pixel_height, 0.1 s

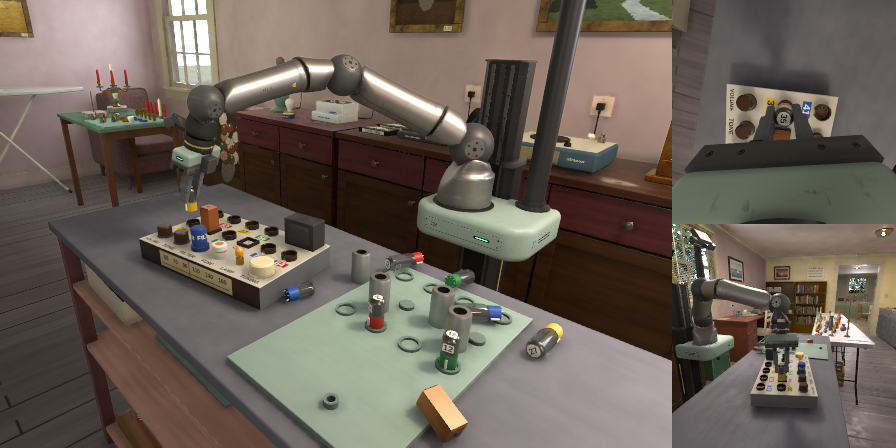R -337 329 980, -29 95 12, 38 0 92, 24. Base. Camera 460, 1 37 93, 100 -2 0

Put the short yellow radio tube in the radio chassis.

R189198120500500500476
